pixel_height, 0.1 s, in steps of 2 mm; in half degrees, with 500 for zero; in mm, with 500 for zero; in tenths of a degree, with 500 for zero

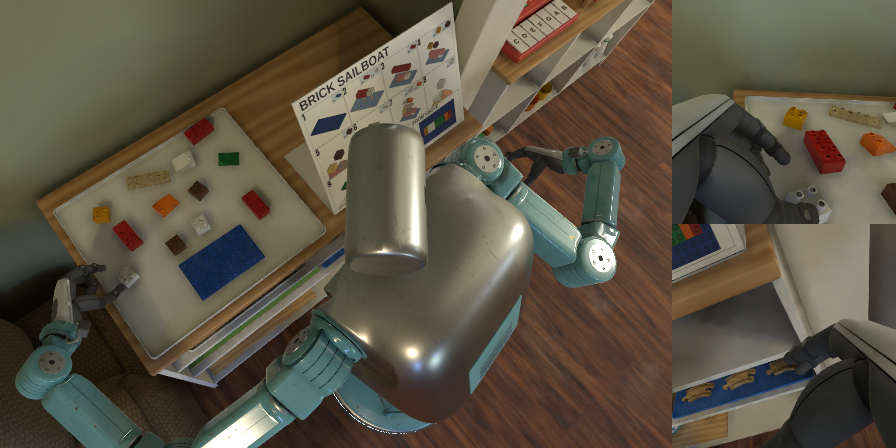R 495 1085 546, -70 55 -45, -26 40 88, 96, tips 15 -12 123, 21 106 124, 4 106 125. L -399 985 247, 53 64 56, 73 0 -69, 27, tips 15 -18 124, 15 -76 125, 6 -44 75. Base. Camera 1823, 5 93 36, 100 -6 0

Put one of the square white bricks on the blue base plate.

R507178369t500500500 L117276410500493500500t500500500i499500500m500500500 B500500500
